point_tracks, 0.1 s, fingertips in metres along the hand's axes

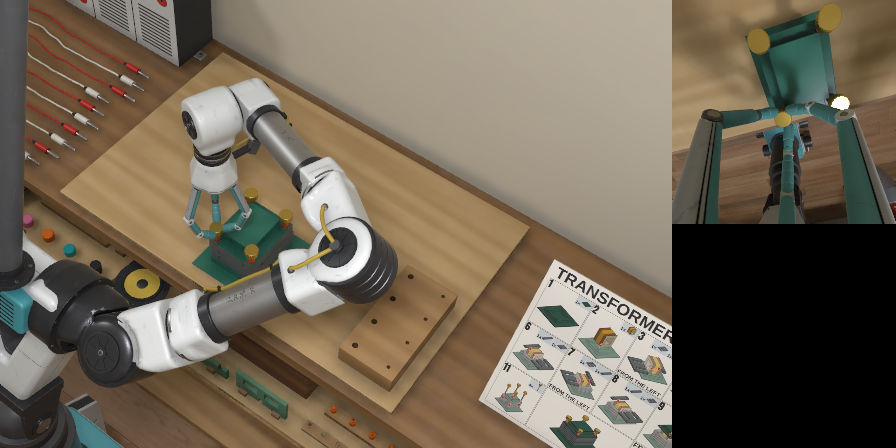R -212 7 1750, -6 59 80, 15 80 -58, 17, tips 0 -15 197, 13 1 197, -9 13 197. Base. Camera 2343, 6 -59 -80
0: (213.7, 184.7, 1.654)
1: (215.7, 218.4, 1.761)
2: (217.3, 235.0, 1.740)
3 thumb: (0.000, -0.015, 0.197)
4 index: (0.013, 0.001, 0.197)
5 middle: (-0.009, 0.013, 0.197)
base: (0.000, 0.000, 0.000)

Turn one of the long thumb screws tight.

0: (212.7, 184.5, 1.653)
1: (217.7, 212.9, 1.767)
2: (213.1, 240.6, 1.731)
3 thumb: (0.000, 0.014, 0.184)
4 index: (-0.033, -0.004, 0.174)
5 middle: (0.021, -0.028, 0.173)
